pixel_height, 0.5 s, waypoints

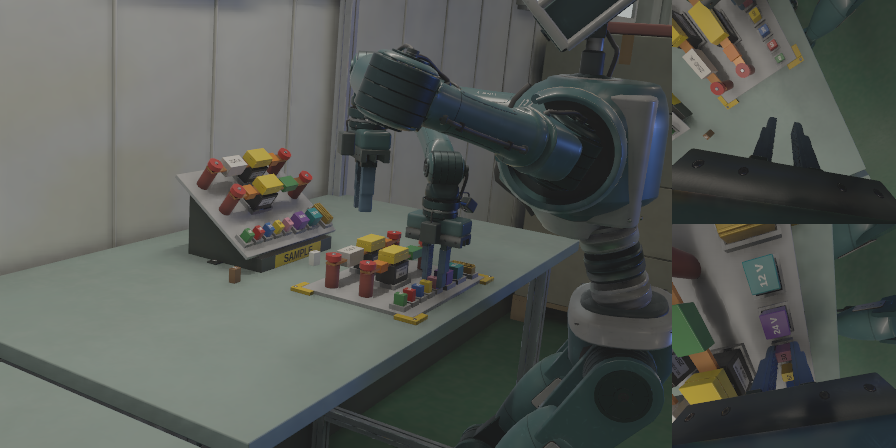R 211 448 1448, 0 100 -1, 84 0 -54, 19. L 62 278 1293, 0 100 -1, 22 -1 -98, 22. Base. Camera 480, 2 24 97, 100 -7 0

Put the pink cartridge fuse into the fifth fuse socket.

R432277035500500500515 L362201202 B500500500
